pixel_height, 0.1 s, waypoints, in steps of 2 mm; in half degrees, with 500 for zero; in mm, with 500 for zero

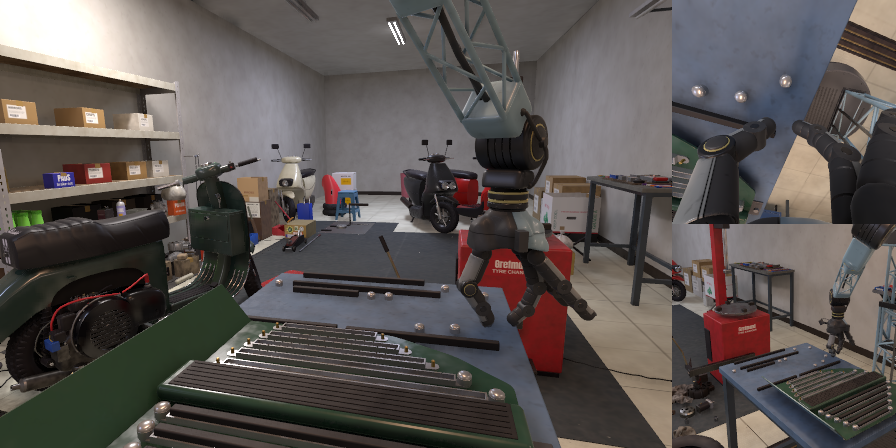R 269 274 631, 0 100 0, 100 0 -1, 21, tips 0 -23 176, 30 123 159, 0 21 178, -30 124 158. Camera 1142, 0 18 98, 100 2 0

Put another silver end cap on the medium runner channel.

R499311434500500499501t500500500i500502499m500500500r500501499
